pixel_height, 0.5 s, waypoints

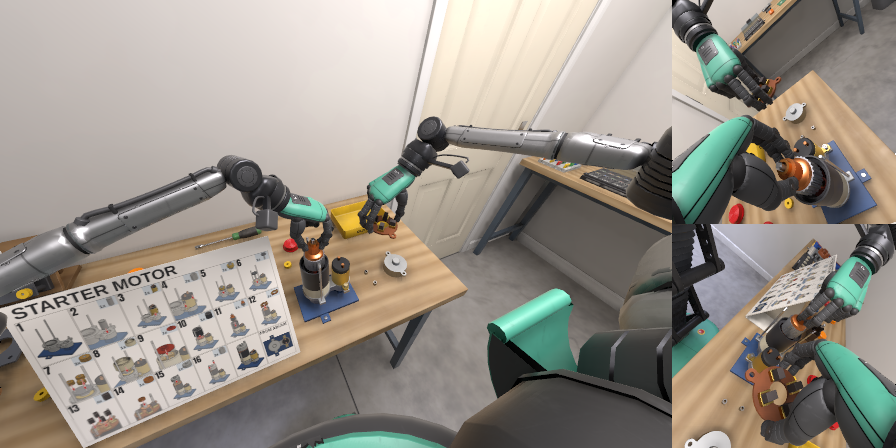R 120 368 420, 1 100 0, -92 1 -39, 67, tips 15 6 124, 24 88 125, 6 87 125, -10 43 56, -22 42 51. L -49 370 346, 0 100 0, -91 1 -40, 20, tips 14 -29 124, 23 -63 125, 6 -64 126, -10 -43 56, -22 -42 51. Base. Camera 600, 0 67 75, 100 -1 0

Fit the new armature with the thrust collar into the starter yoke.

R382221232500500500485t500510500i499495500m500496500r500500500l500500500 L313251206500500500485t503473490i498514495m500515493r500500500l500500500 B500500500
